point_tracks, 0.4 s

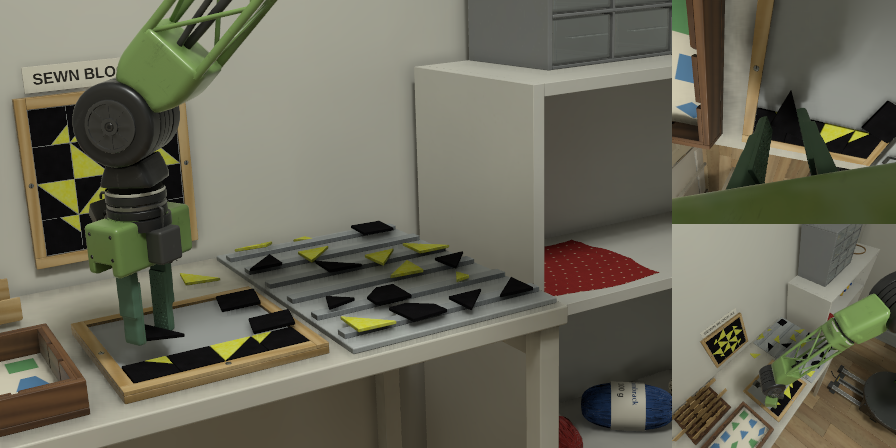R -203 123 1108, 5 96 28, 56 -26 79, 34. Base. Camera 442, -5 -96 -27
0: (138.7, 230.5, 1.075)
1: (132.3, 344.0, 1.087)
2: (166.7, 327.2, 1.129)
base: (0.000, 0.000, 0.000)

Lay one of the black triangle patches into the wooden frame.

0: (118.4, 232.9, 1.074)
1: (117.7, 346.7, 1.084)
2: (141.4, 330.3, 1.128)
